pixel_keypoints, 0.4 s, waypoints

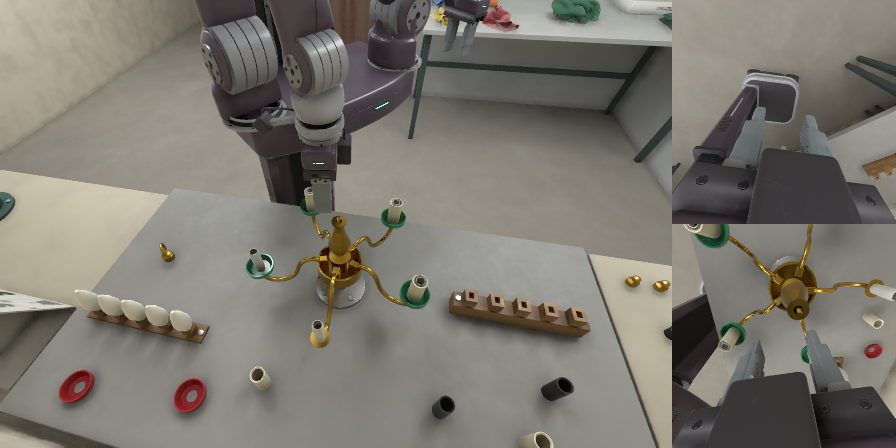R -21 -53 549, 2 64 76, -4 76 -64, 50. L 328 -479 844, 2 65 76, 55 63 -55, 42. Base. Camera 670, -3 -65 -76

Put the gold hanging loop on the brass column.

R408409511437468506409509513 L631159500627243500609233500 B500500500
